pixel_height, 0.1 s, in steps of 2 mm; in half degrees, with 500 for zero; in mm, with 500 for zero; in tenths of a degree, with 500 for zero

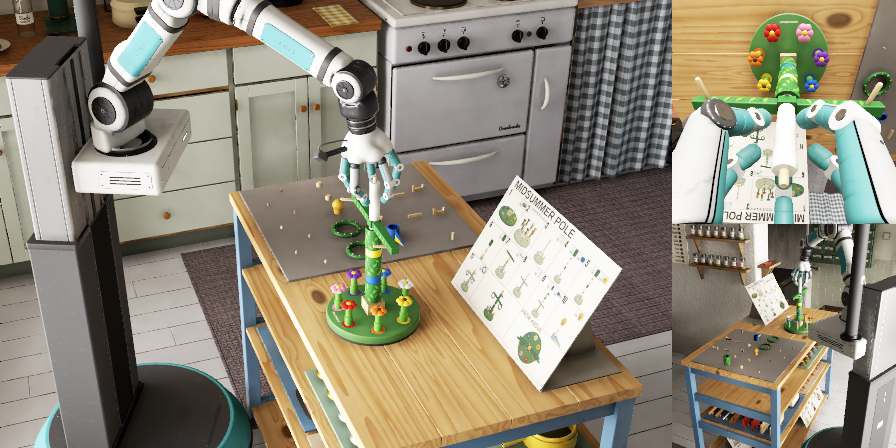R 73 950 1767, 17 99 2, 56 -11 82, 49, tips 0 -33 146, 31 -10 146, 19 26 146, -19 26 146, -30 -10 146. Base. Camera 2073, 0 50 86, 100 1 0

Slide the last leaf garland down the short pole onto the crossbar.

R374191561500500500503t500499500i502499500m501501500r499501501l498499501 B500500500
